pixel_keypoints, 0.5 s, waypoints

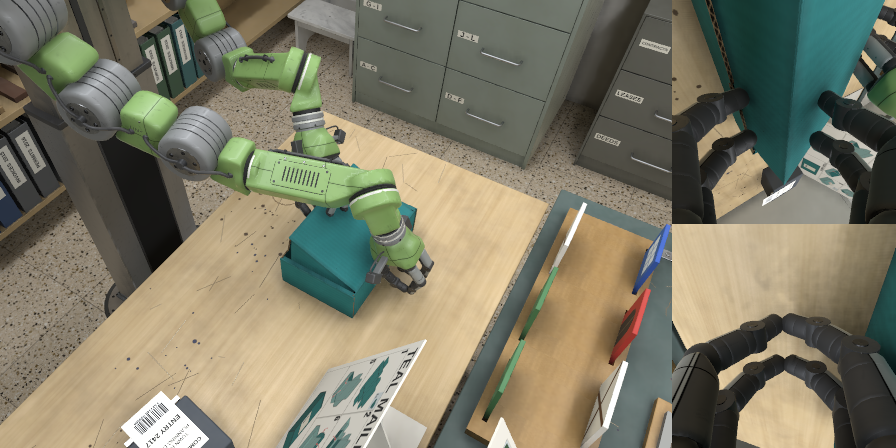R 143 107 1078, 34 61 72, -82 -20 55, 0, tips 18 -7 146, 18 6 146, -18 6 146, -18 -6 146. L -22 -33 1081, 18 96 21, 73 1 -69, 51, tips 18 32 147, 18 -34 147, -18 -30 147, -18 30 146. Base. Camera 934, 1 -64 -77

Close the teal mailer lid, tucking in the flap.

R557528501578585501569581501t500502499i500497499m500498500r500504498 L486391499498487524471475509t501497499i500503499m500499500r500501500 B500500500
